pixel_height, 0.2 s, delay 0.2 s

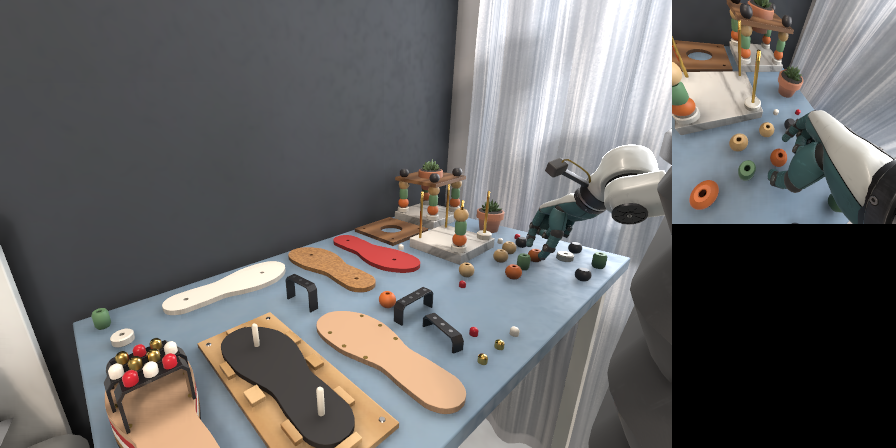R 418 314 697, -31 95 3, 11 0 99, 32, tips 15 14 124, 15 79 126, 6 44 74, -10 40 66, -21 39 59. Base. Camera 346, -1 33 94, 100 4 0

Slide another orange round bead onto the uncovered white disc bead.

R536251021500500500491t500505500i500491500m501500500r500500500l500500500 B500500500
